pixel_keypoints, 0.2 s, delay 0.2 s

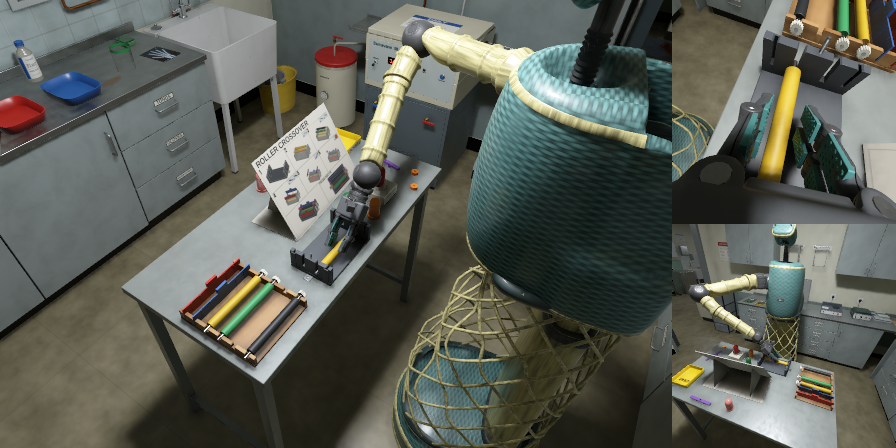R 5 62 1441, -39 92 8, -83 -39 40, 36. Base. Camera 1105, 0 -72 -70

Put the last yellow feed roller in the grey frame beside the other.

R511458465 B500500500
